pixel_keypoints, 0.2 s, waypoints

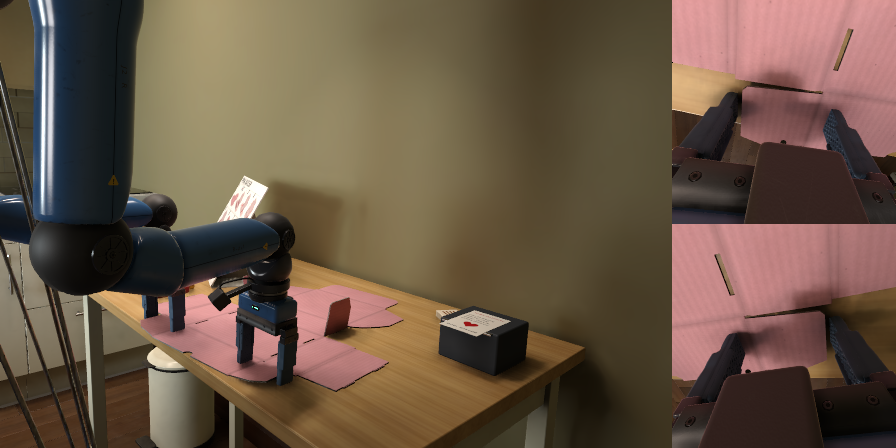R -121 237 851, -7 98 19, 76 18 -63, 90. L -356 198 1048, 1 99 13, 76 8 -65, 90. Base. Camera 390, 3 -99 -16

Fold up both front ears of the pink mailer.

R429603503403684506445722508 L326554497346646493317634494 B500500500
